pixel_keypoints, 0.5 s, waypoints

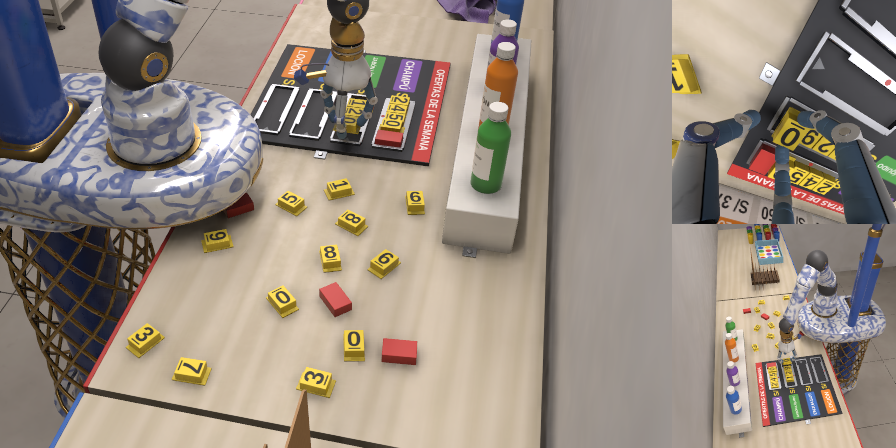R 20 -205 1518, 0 73 68, 22 -66 72, 47, tips 0 -39 147, 26 12 149, -25 12 150. Base. Camera 945, 0 -73 -68

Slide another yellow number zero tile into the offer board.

R511273505507363508513340501t500500500i488498497m511498497
